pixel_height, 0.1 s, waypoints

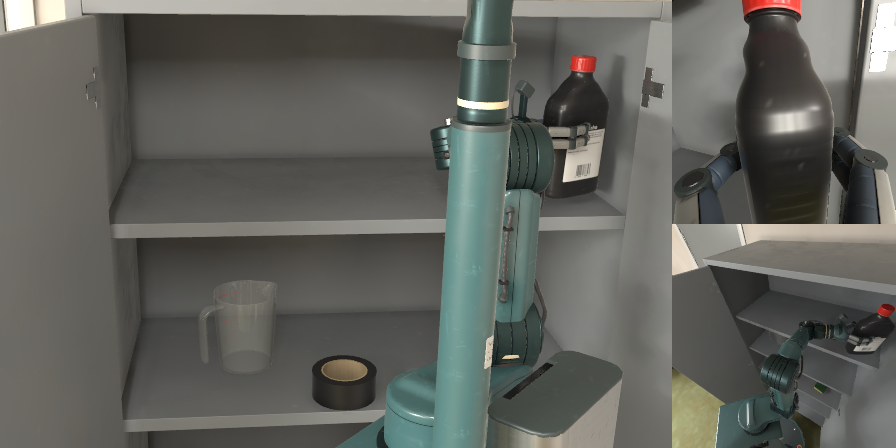R 386 298 1405, 89 -4 45, 46 3 -89, 50, tips 0 -35 122, 10 30 123, -10 30 123. Camera 786, 1 32 95, 100 -2 0

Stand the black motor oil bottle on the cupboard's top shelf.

R562130477496487502485t500526493i500478494m500479495
